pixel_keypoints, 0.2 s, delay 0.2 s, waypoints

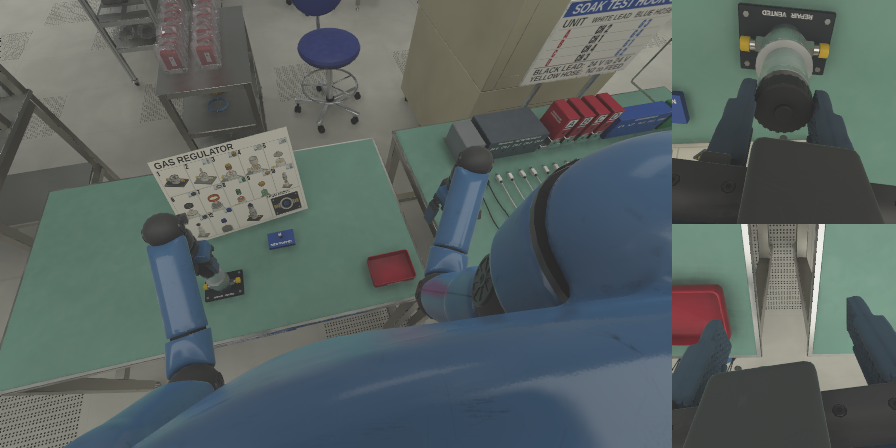R 321 -34 866, 0 49 87, 92 -34 19, 94. L -358 123 800, 0 49 87, -99 11 -6, 42. Base. Camera 916, 0 -49 -87

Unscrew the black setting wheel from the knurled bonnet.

R620446500 L351538498356567498383562499 B500500500
